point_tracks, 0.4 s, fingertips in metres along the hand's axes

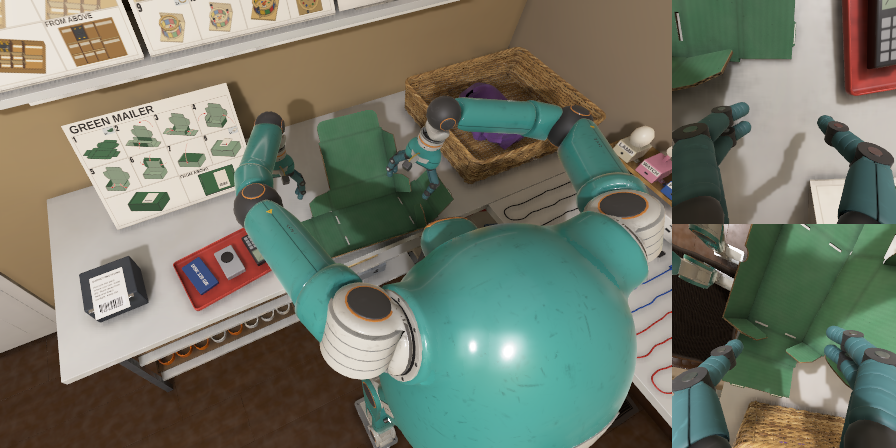R 194 -111 1026, -16 54 83, -75 -61 25, 92, tips 0 -55 146, 12 54 147, -12 54 147. L -152 -78 1123, 5 69 72, -93 29 -22, 75, tips 0 47 146, 12 -46 147, -12 -45 146. Base. Camera 936, 2 -56 -83
0: (424.1, 149.5, 0.927)
1: (425.5, 193.6, 1.012)
2: (391.6, 168.9, 1.040)
3 thumb: (0.000, -0.055, 0.146)
4 index: (0.012, 0.054, 0.147)
5 middle: (-0.012, 0.054, 0.147)
10: (276.0, 162.7, 1.037)
11: (266.4, 200.5, 1.113)
12: (298.1, 191.5, 1.134)
13 thumb: (0.000, 0.047, 0.146)
14 index: (0.012, -0.046, 0.147)
15 middle: (-0.012, -0.045, 0.146)
base: (0.000, 0.000, 0.000)

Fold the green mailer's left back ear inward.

0: (412.0, 152.6, 0.928)
1: (414.4, 199.3, 1.003)
2: (388.1, 170.2, 1.051)
10: (276.3, 163.2, 1.038)
11: (266.7, 200.9, 1.114)
12: (298.3, 192.0, 1.135)
15 middle: (-0.012, -0.046, 0.146)
